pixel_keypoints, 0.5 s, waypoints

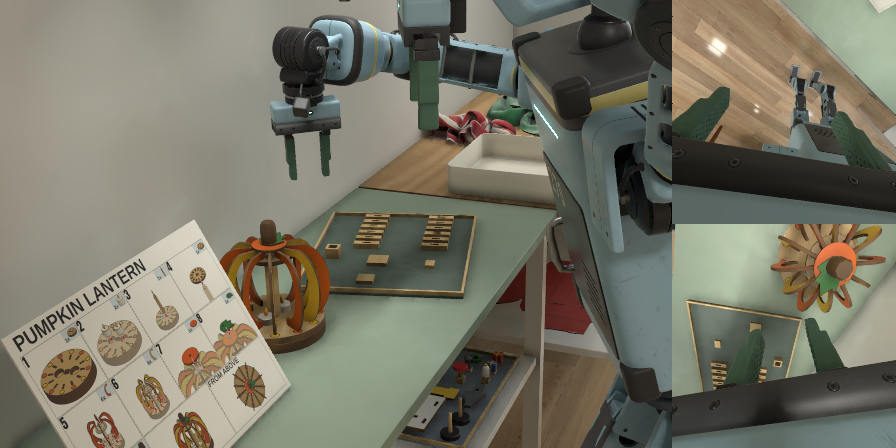R -46 -92 1724, 6 93 36, -98 13 -17, 45. L 95 -131 1102, 4 93 36, 0 -36 93, 110. Base. Camera 812, -5 -93 -36

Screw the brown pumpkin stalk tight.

R514294526536391525500398525 L585154500581298500591343500 B500500501
